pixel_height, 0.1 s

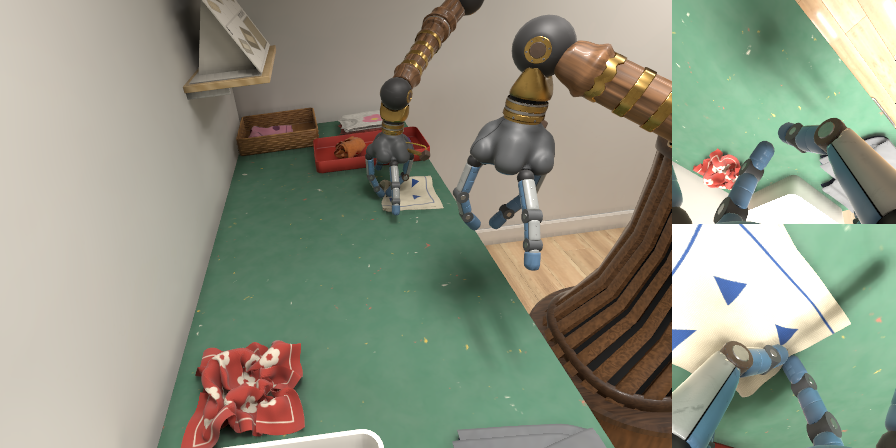R 83 617 1155, -14 99 -1, -99 -14 -8, 0, tips 0 -8 177, 140 0 161, 0 11 180, -140 0 160. L 227 426 657, -17 98 -1, 98 17 8, 15, tips 0 5 176, 139 0 161, 0 -29 179, -140 0 160. Base. Camera 644, -5 52 85, 99 10 0

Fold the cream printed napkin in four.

R385190027500500500503t500495502i499500500m500507501r500500500 L491219218500500500499t500500500i501500499m500500500r501500500 B500500500
